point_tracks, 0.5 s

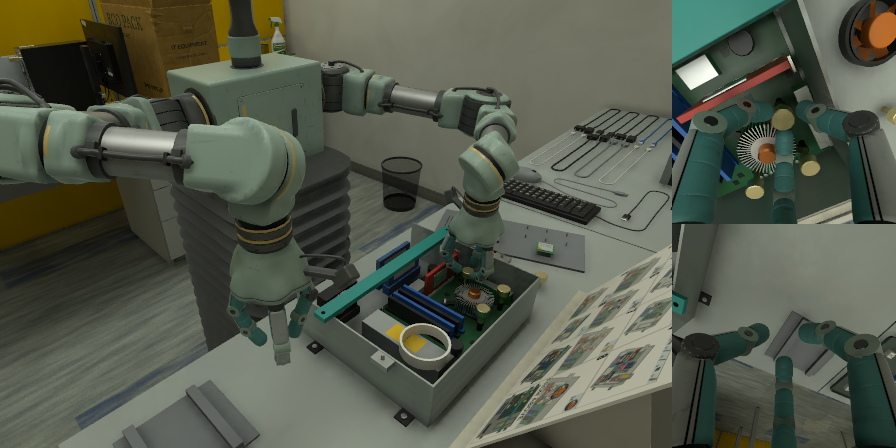R -72 144 549, 2 86 51, -71 37 -59, 32, tips 0 -24 146, 21 12 147, -21 12 147. L 260 85 854, 7 76 64, 65 -52 55, 25, tips 0 21 147, 17 -10 146, -17 -10 146. Base. Camera 587, -2 -86 -51
0: (267.6, 260.0, 0.488)
1: (293.4, 327.1, 0.565)
2: (260.6, 349.1, 0.534)
3: (0.000, -0.024, 0.146)
4: (0.021, 0.012, 0.147)
5: (-0.021, 0.012, 0.147)
10: (476.8, 219.3, 0.777)
11: (473.5, 260.1, 0.866)
12: (462.5, 273.3, 0.842)
13: (0.000, 0.021, 0.147)
14: (0.017, -0.010, 0.146)
15: (-0.017, -0.010, 0.146)
base: (0.000, 0.000, 0.000)

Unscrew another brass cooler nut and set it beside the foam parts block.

0: (267.5, 259.9, 0.488)
1: (293.3, 327.1, 0.565)
2: (260.2, 349.1, 0.534)
4: (0.020, 0.012, 0.146)
10: (477.0, 218.6, 0.776)
11: (479.7, 268.8, 0.845)
12: (456.7, 263.1, 0.861)
14: (0.017, -0.010, 0.145)
15: (-0.016, -0.009, 0.146)
